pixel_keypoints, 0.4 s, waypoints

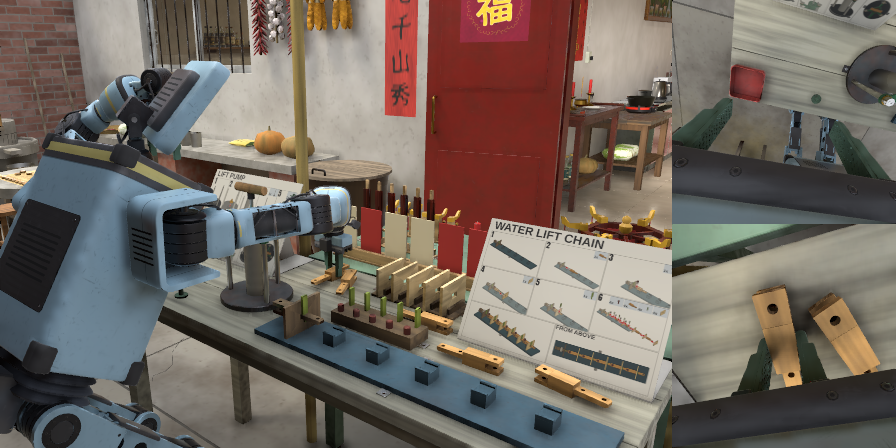R -6 143 1761, 2 96 29, 75 17 -63, 27. L -501 -206 1706, 2 96 29, 76 17 -62, 110. Base. Camera 648, -2 -96 -29

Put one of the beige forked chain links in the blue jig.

R496500492494555487500558497 L325332500 B500500500
